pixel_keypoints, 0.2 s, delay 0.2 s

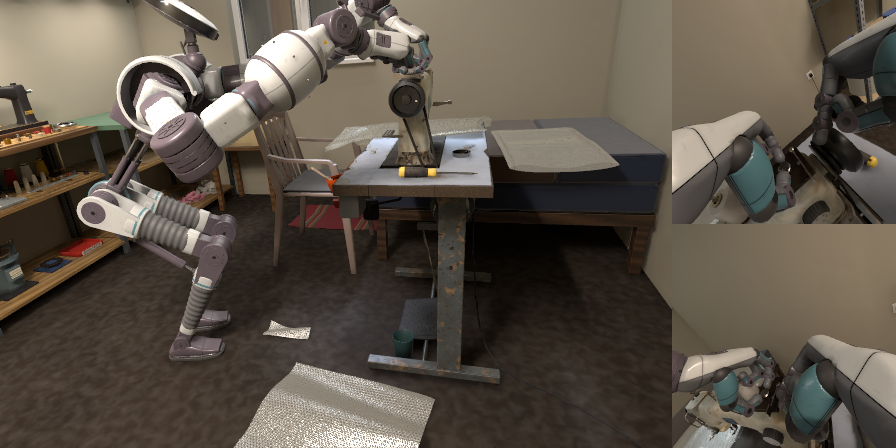R 170 -443 1212, 27 15 95, 96 4 -28, 0, tips 30 54 100, 26 60 154, 8 55 93. L 224 -443 1293, 11 92 37, -88 -8 47, 7, tips 24 -38 133, 27 -76 135, 9 -55 78. Base. Camera 1132, -8 -92 -39

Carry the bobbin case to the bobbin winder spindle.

R553226500t500501500i500499500m501500500 L572212500569278502579277499t500502500i500499500m500500500 B500500500
